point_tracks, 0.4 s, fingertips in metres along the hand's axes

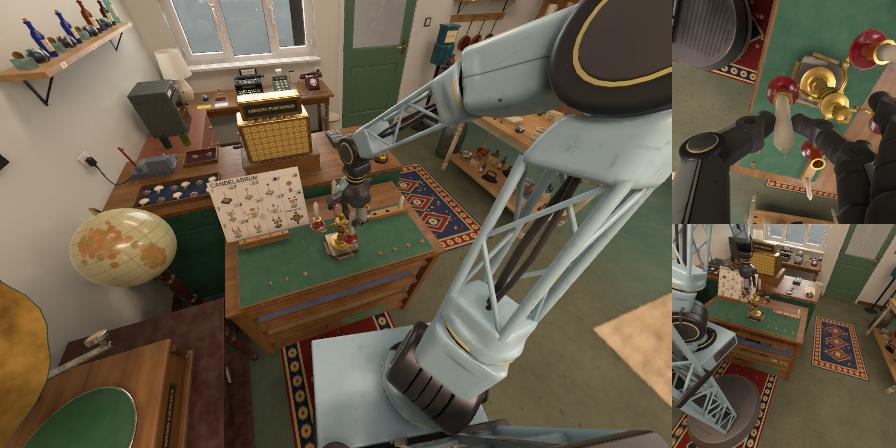R 56 -19 799, -1 65 76, -55 -64 54, 13, tips 0 -20 175, 30 95 176, 0 16 178, -30 95 176. Base. Head -8 49. Camera 909, 0 -66 -75
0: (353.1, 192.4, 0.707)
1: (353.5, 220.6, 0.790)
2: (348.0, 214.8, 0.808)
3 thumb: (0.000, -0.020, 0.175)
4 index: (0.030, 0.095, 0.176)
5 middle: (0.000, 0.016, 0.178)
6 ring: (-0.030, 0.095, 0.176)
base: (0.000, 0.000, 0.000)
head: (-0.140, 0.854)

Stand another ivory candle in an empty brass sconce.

0: (352.9, 194.7, 0.715)
1: (352.2, 221.2, 0.802)
2: (348.9, 217.7, 0.812)
3 thumb: (0.000, -0.010, 0.172)
4 index: (0.030, 0.096, 0.176)
5 middle: (0.000, 0.000, 0.171)
head: (-0.142, 0.854)
